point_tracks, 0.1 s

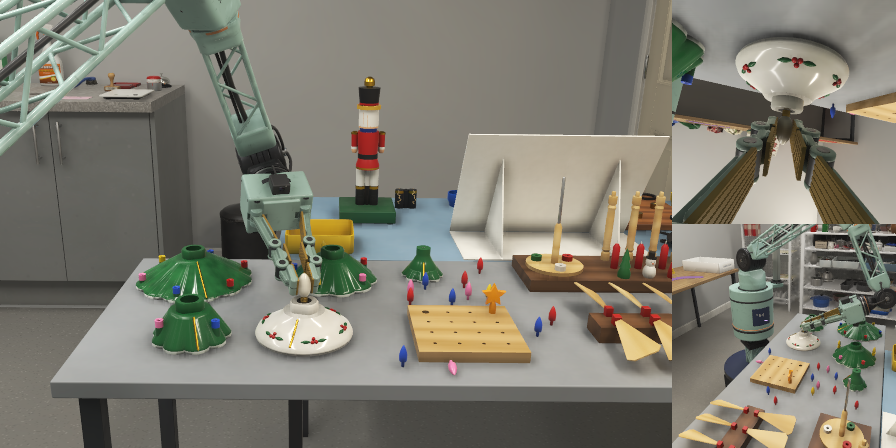R -56 86 1105, 27 63 -73, 95 -8 29, 20. Base. Camera 513, 1 -95 -30
0: (284.6, 229.2, 1.193)
1: (288.5, 277.7, 1.100)
2: (312.7, 275.2, 1.111)
base: (0.000, 0.000, 0.000)

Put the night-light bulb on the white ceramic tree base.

0: (284.5, 229.1, 1.192)
1: (283.9, 278.2, 1.097)
2: (317.2, 274.6, 1.113)
